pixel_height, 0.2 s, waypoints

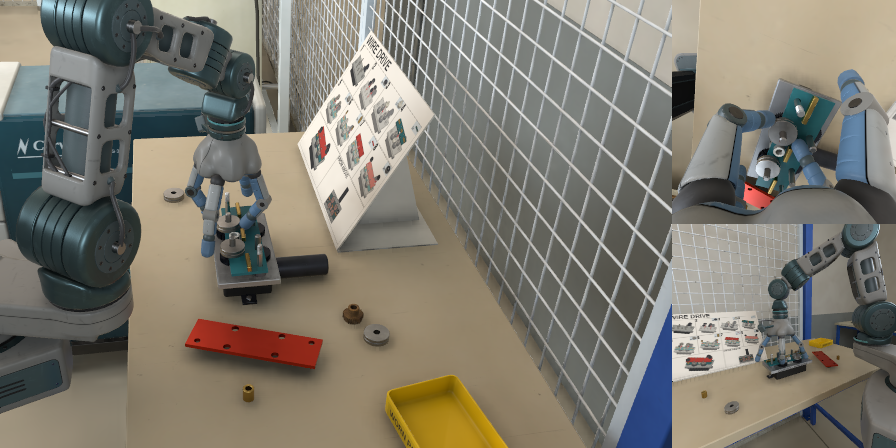R -144 688 1065, 0 100 0, 97 0 -22, 39, tips 0 -29 157, 98 0 156, 0 29 157, -98 0 155. Base. Camera 773, 3 54 84, 100 -6 0

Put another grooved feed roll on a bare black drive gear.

R227206105500500500501t500500500i503500498m500501500r497500498 B500500500
